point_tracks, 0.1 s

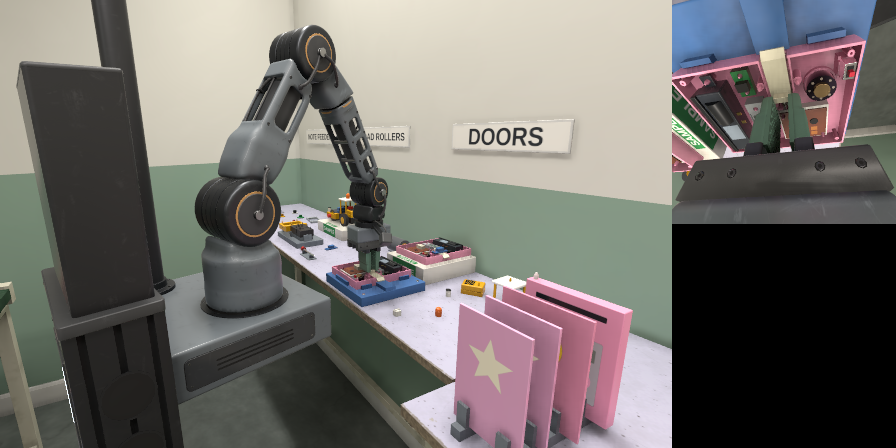R 83 103 961, 2 97 24, -89 13 -45, 13. Base. Camera 385, -2 -97 -23
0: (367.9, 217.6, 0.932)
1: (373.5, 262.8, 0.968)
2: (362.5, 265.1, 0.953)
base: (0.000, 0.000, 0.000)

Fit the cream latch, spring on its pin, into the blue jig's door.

0: (368.0, 217.6, 0.932)
1: (376.0, 262.3, 0.971)
2: (360.0, 265.7, 0.950)
